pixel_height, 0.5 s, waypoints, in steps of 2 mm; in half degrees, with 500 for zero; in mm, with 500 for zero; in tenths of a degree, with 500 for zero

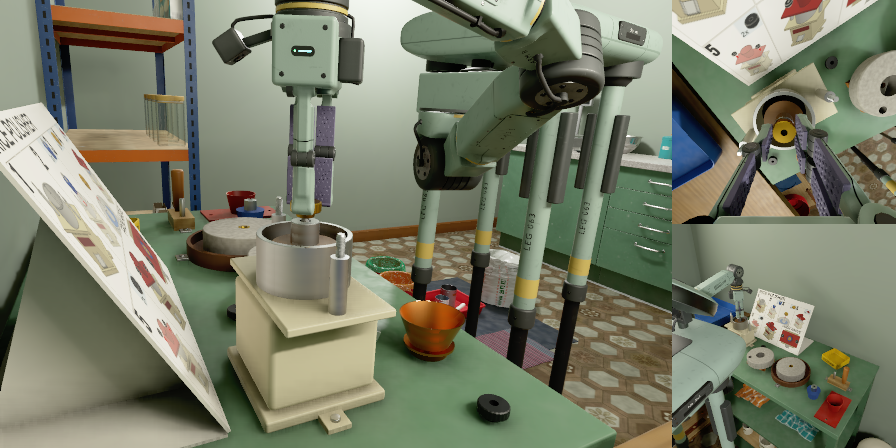R -24 83 427, 0 100 0, 9 0 100, 28. Base. Camera 1135, 1 26 97, 100 -5 0

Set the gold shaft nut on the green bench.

R306189526500376500490 B500500500
